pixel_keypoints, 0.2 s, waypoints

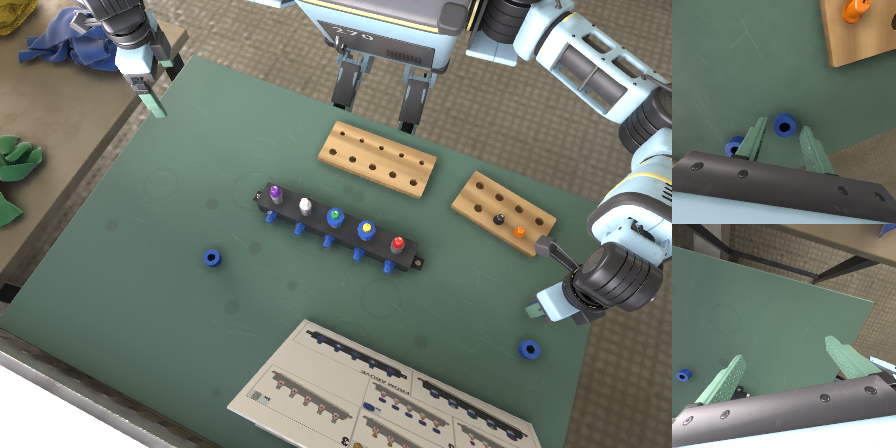R -328 -263 792, 2 37 93, -5 -93 37, 110. L 374 144 741, 2 36 93, 92 -37 13, 46. Base. Camera 1628, -1 -37 -93

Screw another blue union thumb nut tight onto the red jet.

R298218500 L740599518721609515689631515 B500500500
